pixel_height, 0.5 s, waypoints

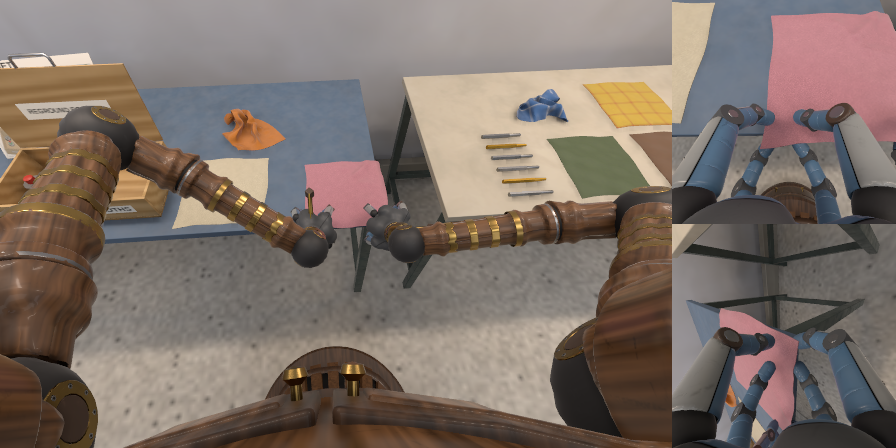R 142 779 482, -4 74 67, -68 47 -56, 44, tips 0 -32 179, 31 0 179, 0 32 179, -32 0 179. L -69 779 469, -4 74 67, 67 -47 57, 44, tips 0 32 178, 31 0 178, 0 -31 178, -31 0 178. Base. Camera 794, 0 86 52, 100 0 0

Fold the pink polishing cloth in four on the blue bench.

R381219020499500499481t500510500i490500500m500490500r510500500 L313223020499501501483t500491500i491500501m500509501r509500501 B500500500
